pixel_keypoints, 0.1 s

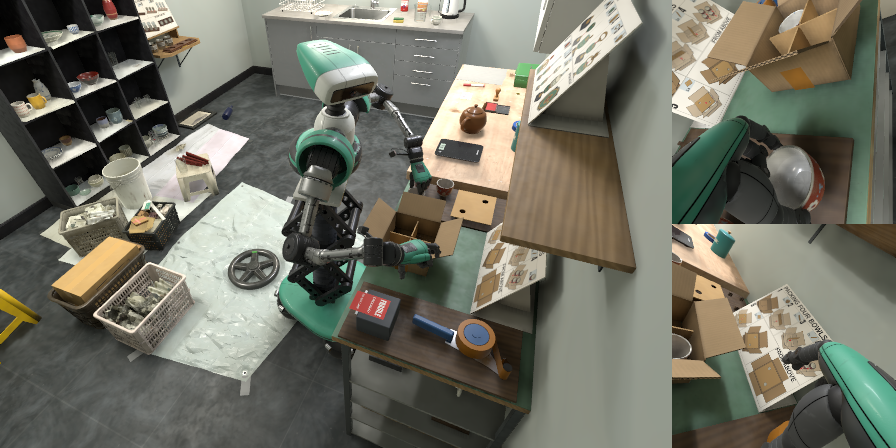R 242 119 1106, 36 59 72, 82 -57 6, 96, tips 15 -12 123, 24 105 125, 6 106 125, -10 40 66, -21 39 60. L 351 -135 1653, 4 74 67, -28 -63 72, 46, tips 15 -5 125, 15 -87 126, 6 -44 66, -9 -40 59, -21 -39 53. Base. Camera 1930, -4 -74 -67

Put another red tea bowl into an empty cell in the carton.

R572526501565575501597542501t500500500i500500500m500500500r500500500l500500499 L581414493576444490582453497t500486500i501514500m500500497r500499498l500500499
